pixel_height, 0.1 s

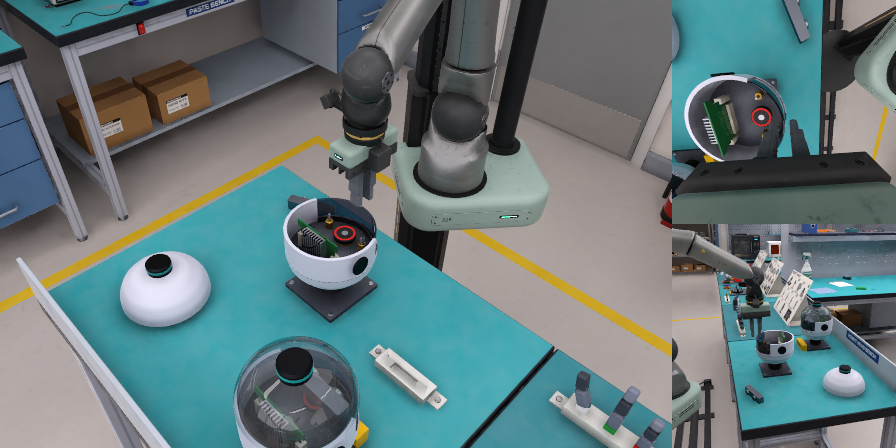R 45 625 765, 0 100 0, 72 0 69, 16. Base. Camera 799, 0 67 74, 100 0 0

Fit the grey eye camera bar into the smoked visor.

R352180185500494500534 B500500500
